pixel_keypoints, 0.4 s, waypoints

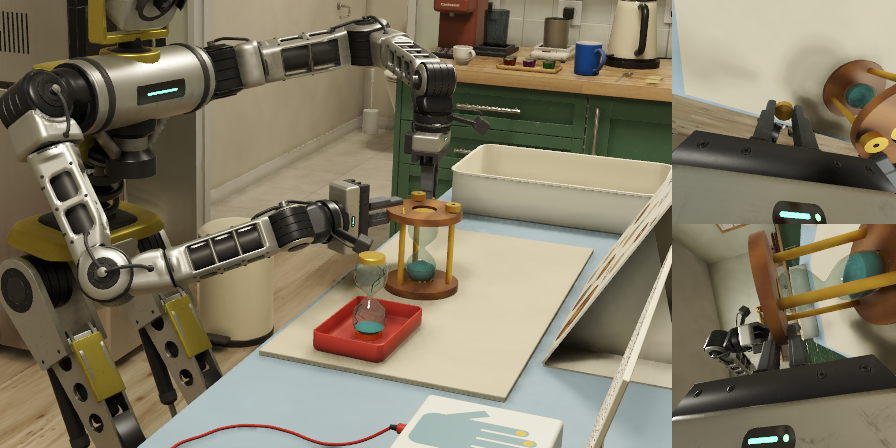R 96 -26 1848, 79 -16 60, -3 96 29, 12. L 163 -48 1975, -3 96 29, -27 27 -92, 23. Base. Camera 1451, 3 -96 -29

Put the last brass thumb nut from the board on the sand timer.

R500491500557466501556484499 L591304467590409473584405462 B500500500
